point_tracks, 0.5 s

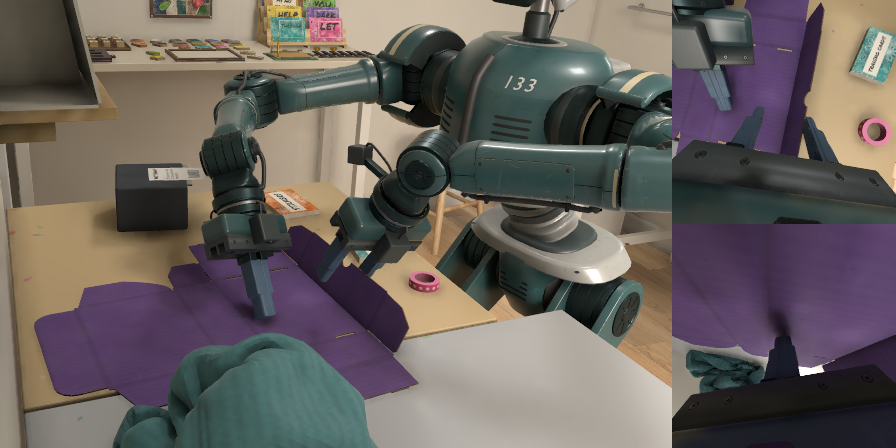R -91 108 905, 25 95 -21, 64 0 77, 0. L 13 60 930, -44 62 65, 84 3 54, 54. Base. Camera 1275, 7 -92 -39
0: (242.2, 218.5, 0.930)
1: (257.4, 308.5, 0.898)
2: (268.7, 307.1, 0.913)
10: (390.2, 211.6, 0.852)
11: (368.2, 269.0, 0.950)
12: (320.8, 269.5, 0.910)
base: (0.000, 0.000, 0.000)

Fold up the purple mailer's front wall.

0: (244.4, 226.3, 0.933)
1: (260.5, 316.5, 0.902)
2: (272.2, 314.5, 0.919)
10: (384.9, 227.9, 0.836)
11: (360.5, 281.8, 0.931)
12: (339.4, 285.9, 0.915)
